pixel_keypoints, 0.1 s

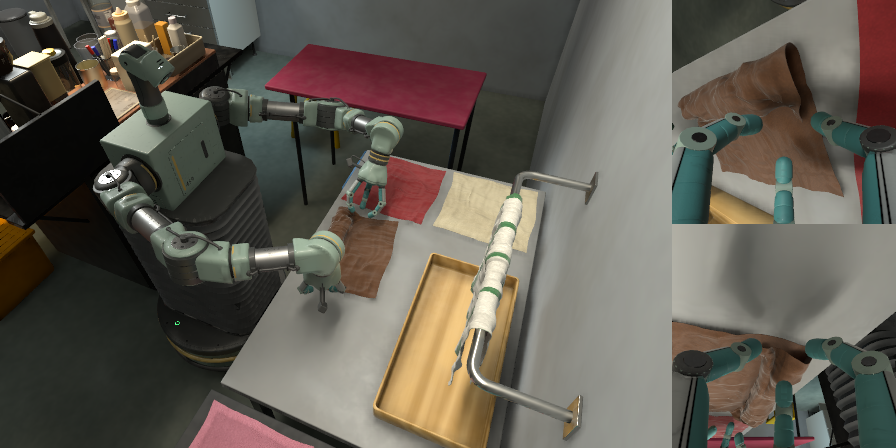R -39 152 1137, -5 38 92, -88 -46 14, 47, tips 0 -32 147, 27 16 146, -27 16 146. L 79 -46 1317, -27 89 36, 11 -35 93, 51, tips 0 37 147, 27 -16 147, -27 -16 146. Base. Camera 1769, -4 -68 -73

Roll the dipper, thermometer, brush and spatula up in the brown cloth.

R482557490496596481473570493t500497500i504502500m496502500 L535416482528464493526480489t500499500i504498500m496498500 B500500500
